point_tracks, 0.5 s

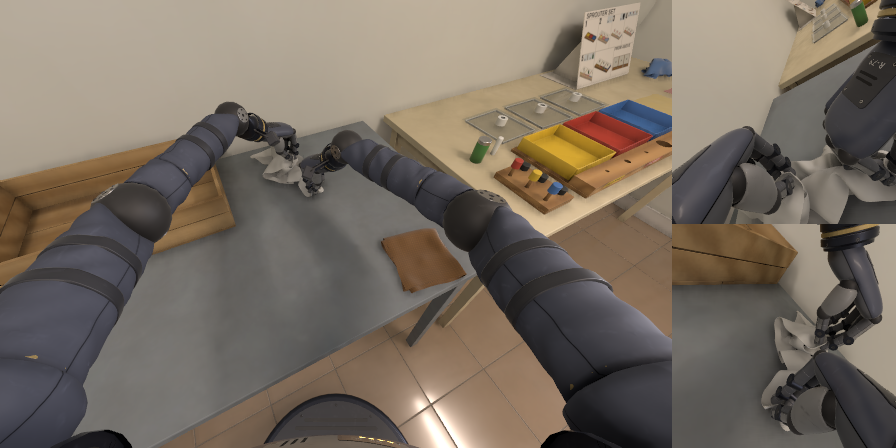R -69 -103 772, -4 61 80, -71 -57 40, 0, tips 15 39 125, 22 50 126, 3 50 126, -12 47 122, -27 49 109. L -136 -202 788, 12 52 85, -60 71 -35, 0, tips 15 -44 122, 22 -55 125, 4 -55 124, -13 -51 122, -28 -53 110. Base. Head 0 50. Camera 545, 0 -64 -77
0: (310.3, 154.5, 0.676)
1: (314.0, 189.5, 0.768)
2: (309.3, 186.0, 0.776)
3: (0.015, 0.039, 0.125)
4: (0.022, 0.050, 0.126)
5: (0.003, 0.050, 0.126)
6: (-0.012, 0.047, 0.122)
7: (-0.027, 0.049, 0.109)
10: (277.4, 121.8, 0.686)
11: (287.2, 157.7, 0.784)
12: (291.7, 153.5, 0.791)
13: (0.015, -0.044, 0.122)
14: (0.022, -0.055, 0.125)
15: (0.004, -0.055, 0.124)
16: (-0.013, -0.051, 0.122)
17: (-0.028, -0.053, 0.110)
base: (0.000, 0.000, 0.000)
head: (0.001, 0.873)

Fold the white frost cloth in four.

0: (321.7, 143.2, 0.623)
1: (321.4, 180.4, 0.719)
2: (316.6, 176.1, 0.726)
3: (0.017, 0.060, 0.117)
4: (0.020, 0.039, 0.121)
5: (0.005, 0.045, 0.123)
6: (-0.012, 0.048, 0.122)
10: (261.7, 111.6, 0.623)
11: (276.3, 150.3, 0.725)
12: (281.0, 145.2, 0.731)
13: (0.017, -0.054, 0.118)
14: (0.021, -0.046, 0.122)
15: (0.005, -0.053, 0.124)
16: (-0.013, -0.052, 0.122)
